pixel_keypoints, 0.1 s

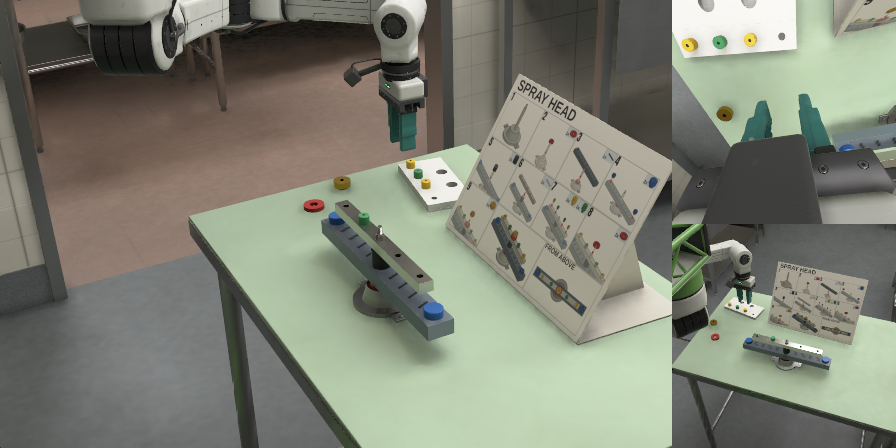R 121 -154 1928, 6 88 47, 35 42 -83, 34. Base. Camera 935, -6 -88 -47

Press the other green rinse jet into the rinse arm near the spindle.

R570272526565356525578370526 B500500500
